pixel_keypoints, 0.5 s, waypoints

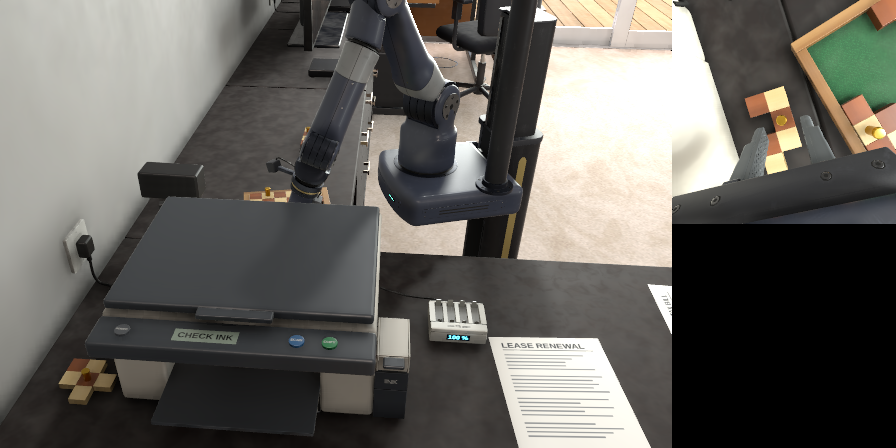R -110 17 1405, -34 76 56, 12 -55 82, 40. Base. Camera 855, 0 -84 -54

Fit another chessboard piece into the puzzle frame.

R464467510445539510450516510
